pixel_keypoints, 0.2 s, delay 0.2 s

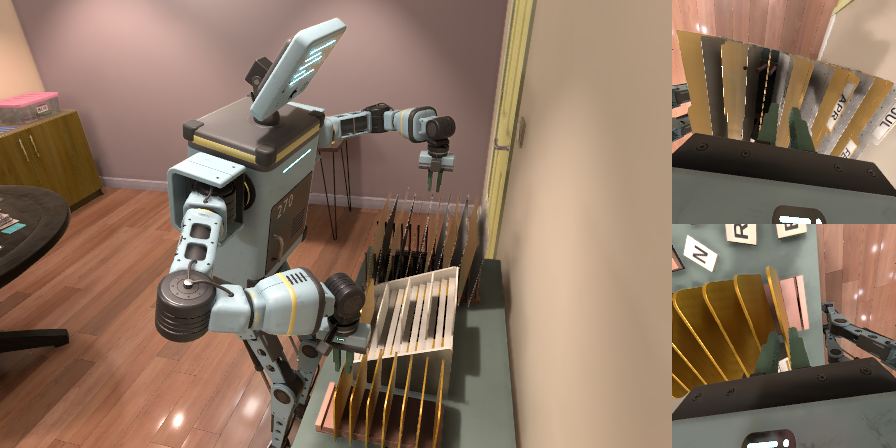R 17 325 997, 1 87 50, -97 -12 23, 15. L 333 -124 1483, 1 86 50, 96 13 -25, 17. Base. Camera 1686, -5 -87 -49

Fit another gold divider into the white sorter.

R507660510 L600395500 B500500500
